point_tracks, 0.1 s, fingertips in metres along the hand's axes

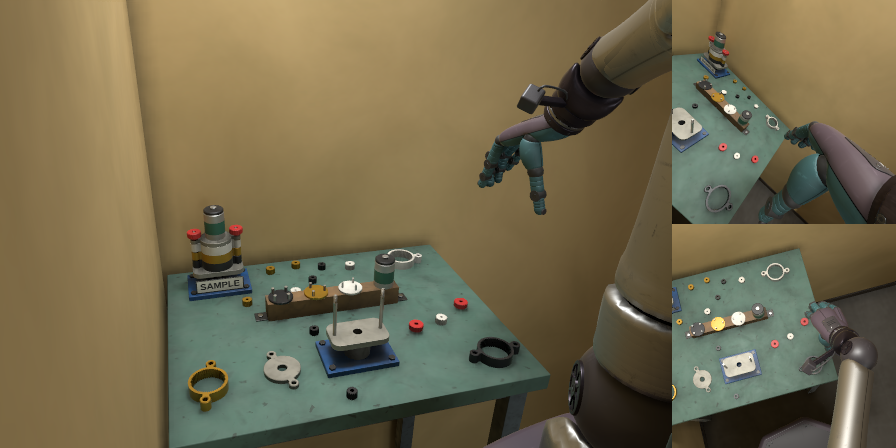R 269 -48 834, -2 90 43, -45 -39 80, 96, tips 15 -12 123, 21 106 124, 4 106 125, -13 107 122, -28 104 102. Base. Camera 585, 2 -90 -43
0: (523.9, 114.5, 0.782)
1: (538.7, 205.6, 0.787)
2: (484.9, 179.2, 0.880)
3 thumb: (0.015, -0.012, 0.123)
4 index: (0.021, 0.106, 0.124)
5 middle: (0.004, 0.106, 0.125)
6 ring: (-0.013, 0.107, 0.122)
7 little: (-0.028, 0.104, 0.102)
base: (0.000, 0.000, 0.000)

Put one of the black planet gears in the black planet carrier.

0: (520.8, 132.4, 0.793)
1: (535.4, 222.2, 0.798)
2: (482.7, 194.4, 0.891)
